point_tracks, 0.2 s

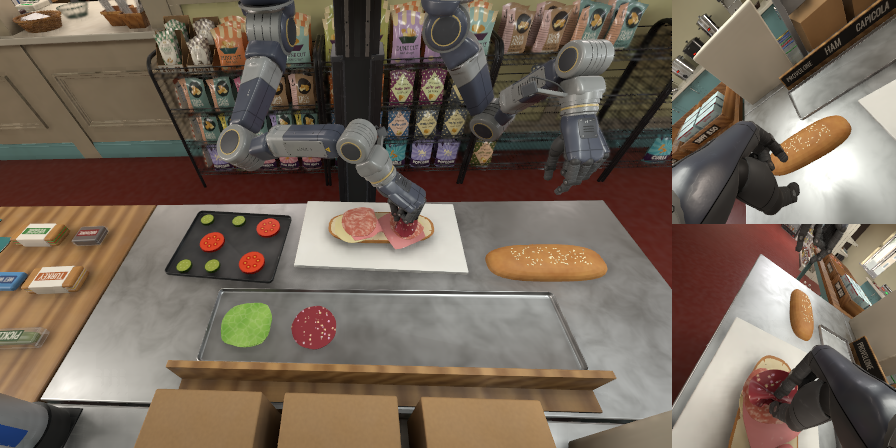R 165 -14 753, 6 67 74, 95 20 -25, 1, tips 16 30 125, 18 47 124, 6 45 63, -10 43 56, -22 42 51. L 471 -90 671, 5 67 74, -4 -74 67, 18, tips 15 -24 124, 15 -69 125, 6 -43 74, -10 -40 66, -21 -39 60. Base. Camera 617, -5 -67 -74
0: (409.5, 178.9, 0.663)
1: (399.2, 216.3, 0.755)
2: (407.8, 218.0, 0.750)
3: (0.016, 0.030, 0.125)
4: (0.018, 0.047, 0.124)
5: (0.006, 0.045, 0.063)
6: (-0.010, 0.043, 0.056)
7: (-0.022, 0.042, 0.051)
10: (583.8, 131.6, 0.582)
11: (549.1, 175.5, 0.683)
12: (558.0, 186.8, 0.658)
13: (0.015, -0.024, 0.124)
14: (0.015, -0.069, 0.125)
15: (0.006, -0.043, 0.074)
16: (-0.010, -0.040, 0.066)
17: (-0.021, -0.039, 0.060)
base: (0.000, 0.000, 0.000)

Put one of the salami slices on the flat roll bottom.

0: (409.1, 178.8, 0.664)
1: (399.0, 216.3, 0.756)
2: (407.3, 217.9, 0.751)
3: (0.016, 0.042, 0.122)
4: (0.019, 0.039, 0.122)
5: (0.006, 0.044, 0.063)
7: (-0.021, 0.041, 0.052)
10: (583.7, 131.5, 0.582)
11: (549.1, 175.5, 0.683)
12: (557.8, 186.7, 0.658)
14: (0.015, -0.070, 0.125)
16: (-0.010, -0.040, 0.065)
